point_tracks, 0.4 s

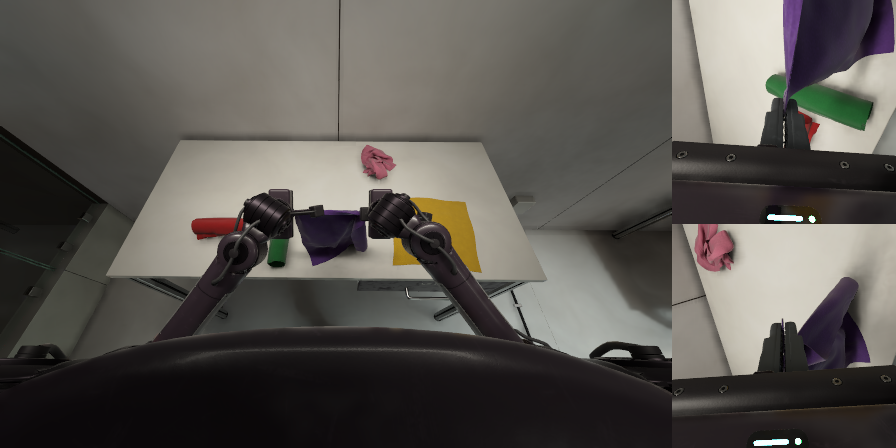R 101 -30 630, 0 -7 100, 0 100 7, 2. L -126 -30 631, 0 -7 100, 0 100 7, 2. Base. Head 0 58. Camera 1641, 0 -53 -85
0: (380.9, 213.3, 0.511)
1: (372.2, 207.9, 0.630)
2: (372.1, 216.1, 0.631)
10: (278.1, 213.3, 0.511)
11: (288.8, 216.1, 0.632)
12: (288.7, 208.0, 0.630)
base: (0.000, 0.000, 0.000)
head: (0.000, 1.013)

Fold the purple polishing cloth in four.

0: (376.7, 208.3, 0.562)
1: (369.4, 204.7, 0.681)
2: (369.3, 211.5, 0.682)
10: (283.2, 208.8, 0.561)
11: (292.3, 211.8, 0.682)
12: (292.2, 205.0, 0.680)
head: (0.000, 1.012)
